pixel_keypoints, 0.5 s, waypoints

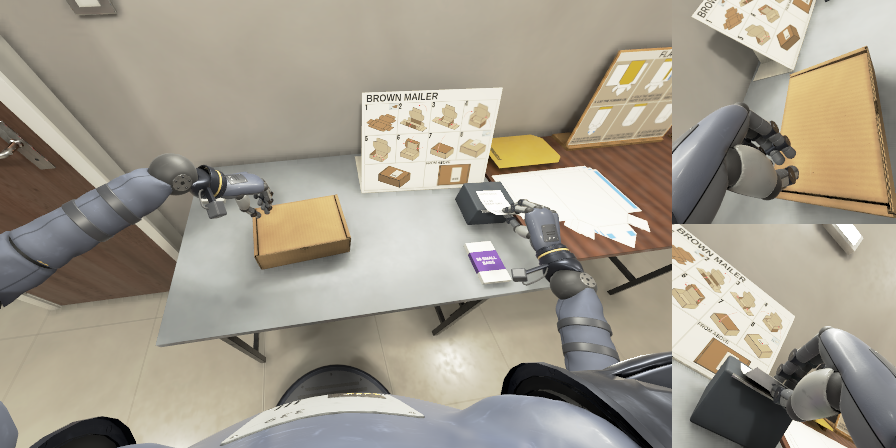R 466 -30 680, -7 -32 94, -5 -94 -33, 0, tips 16 41 123, 20 52 125, 4 52 124, -12 48 121, -28 50 109. L -188 -32 636, 5 55 83, -74 58 -33, 8, tips 15 -36 124, 21 -58 125, 4 -59 125, -12 -59 122, -28 -61 109. Base. Head -6 54. Camera 629, 0 -59 -81

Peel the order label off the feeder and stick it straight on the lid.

R739484370689480399691469402t502511496i500491497m500498500r500499500l500499500 L408430502421483504429476500t500500500i500501499m500501499r500500500l500499500 B500500500 E501500
